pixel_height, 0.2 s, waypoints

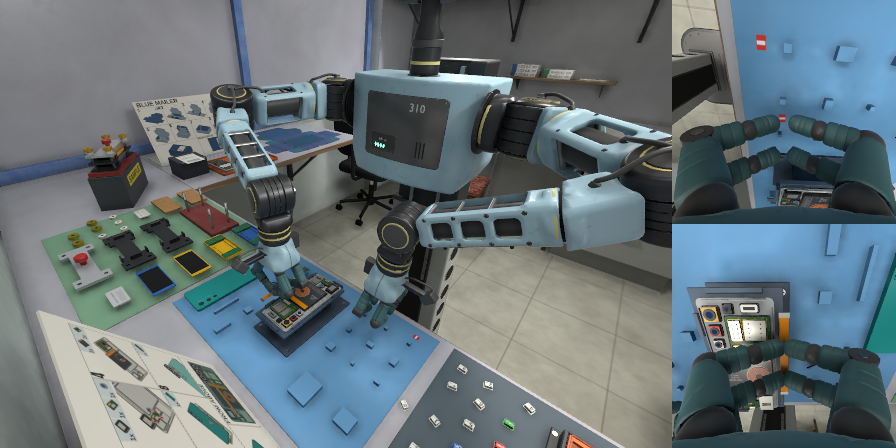R -113 451 475, -1 100 0, -74 -1 67, 0, tips 18 -6 109, 19 7 109, -19 7 109, -19 -6 109. L 86 474 436, -11 99 8, -61 0 -79, 6, tips 19 11 109, 19 -11 109, -19 -11 109, -19 11 109. Base. Camera 506, 0 52 86, 100 0 0

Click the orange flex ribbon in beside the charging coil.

R310292055500501498500t500502499i500497498m500497498r500503498 L376313032500500500499t500500500i500500499m500500500r500500500 B500500500
